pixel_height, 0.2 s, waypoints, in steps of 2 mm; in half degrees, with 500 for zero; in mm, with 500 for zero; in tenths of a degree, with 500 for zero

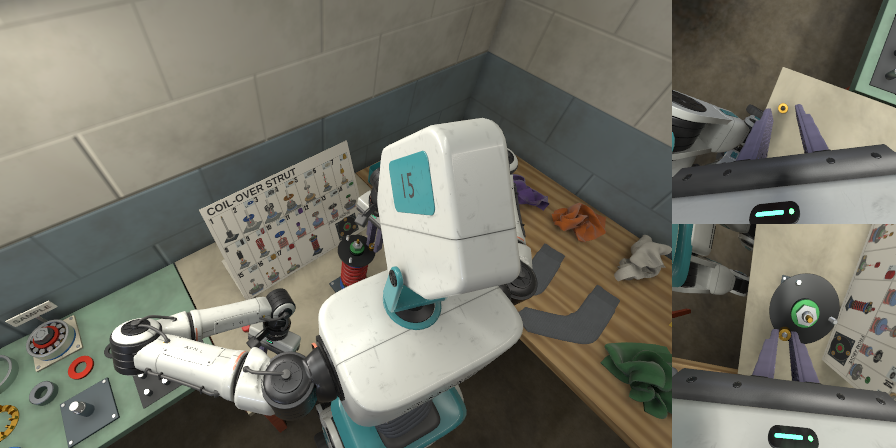R 129 828 557, 0 100 0, -64 0 76, 19. L -166 1015 247, -18 90 -39, -90 0 43, 38. Base. Camera 1856, 2 80 61, 100 -2 0

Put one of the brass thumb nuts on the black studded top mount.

R374245513500556500491 L268372420 B500500500
